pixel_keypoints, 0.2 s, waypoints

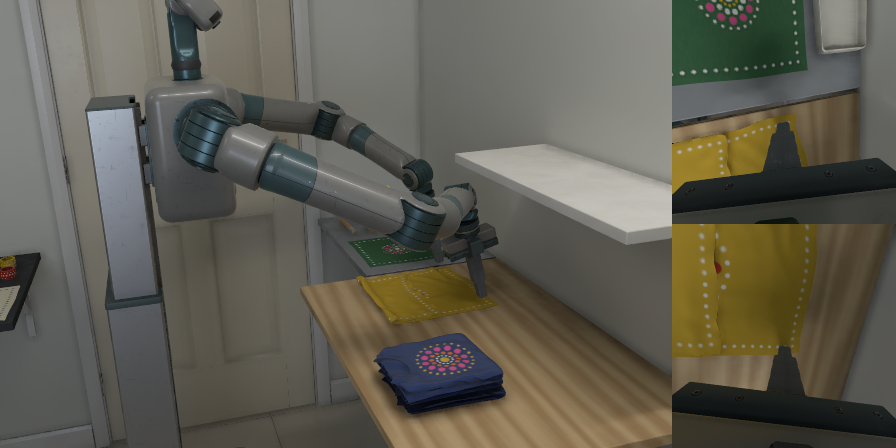R 367 171 1800, 28 89 35, 93 -35 15, 0. L 294 96 2043, 28 89 35, 92 -35 15, 0. Base. Camera 764, -5 -95 -30

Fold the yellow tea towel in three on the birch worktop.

R634537501638602500650596501 L592492500606545501596552500 B500500500
